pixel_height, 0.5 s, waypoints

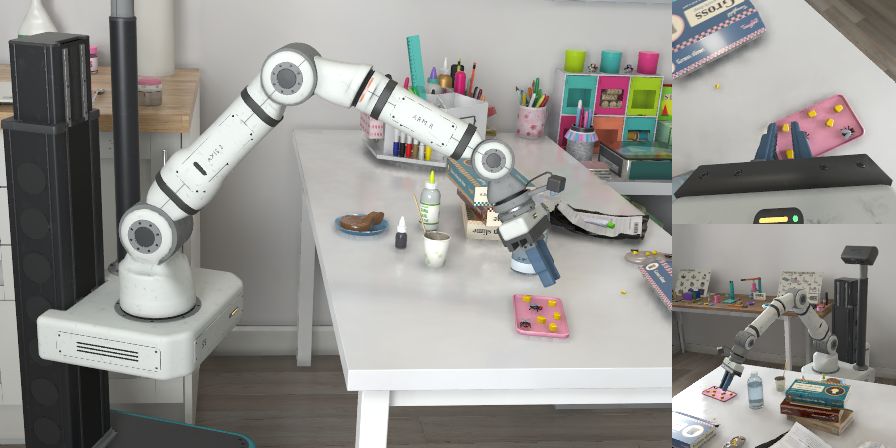R 392 605 1541, 48 84 -24, -45 0 -89, 19. Base. Camera 662, 1 32 95, 100 -4 0

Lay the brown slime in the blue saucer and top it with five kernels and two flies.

R553295024500500499500 B500500500
